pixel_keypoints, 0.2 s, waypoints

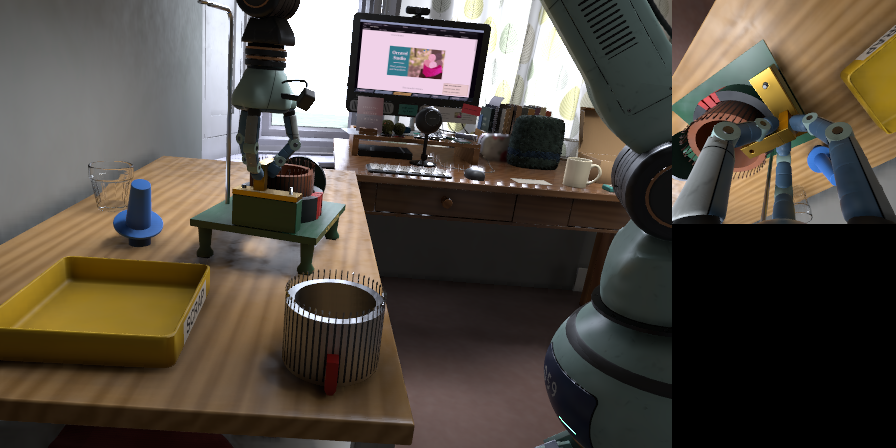R -115 -85 785, -8 95 30, -95 2 -30, 15, tips 0 -15 145, 14 8 146, -13 7 145. Base. Camera 320, 8 -95 -30

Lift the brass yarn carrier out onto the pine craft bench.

R428297500432416497419416503t500508496i487493493m512494494 B500500500
